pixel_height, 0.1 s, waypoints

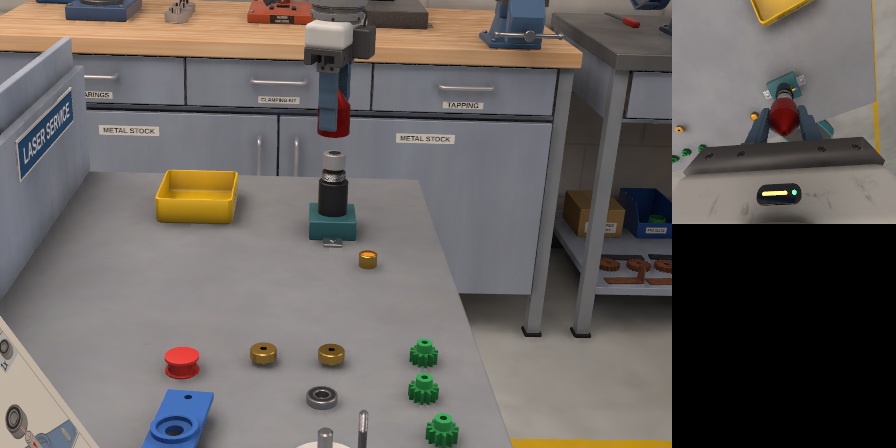R 9 299 1125, 0 100 0, 29 0 96, 39. Camera 453, 1 37 93, 100 -4 0

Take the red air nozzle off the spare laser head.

R309109164500502500491
